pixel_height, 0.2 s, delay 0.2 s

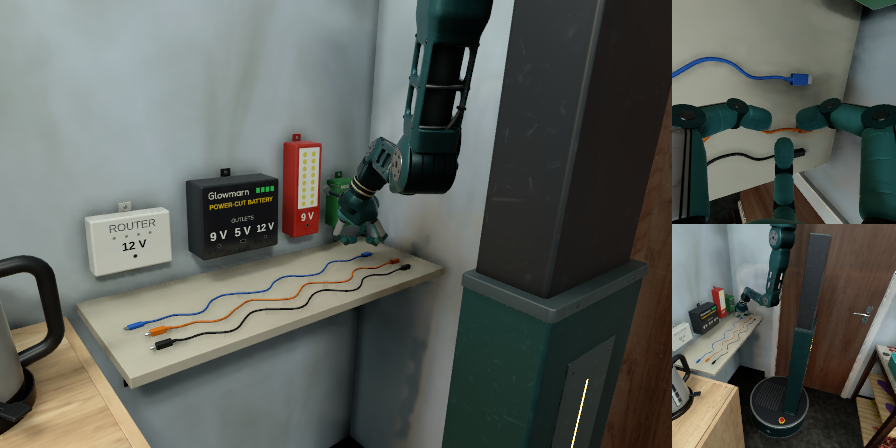R 82 364 1103, 16 85 50, 91 -33 27, 25, tips 0 -21 136, 18 10 136, -18 10 136. Base. Camera 433, 1 29 96, 100 -5 0

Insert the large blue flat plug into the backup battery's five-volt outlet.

R367241052500526509501t500500500i500500500m500500500 B500500500
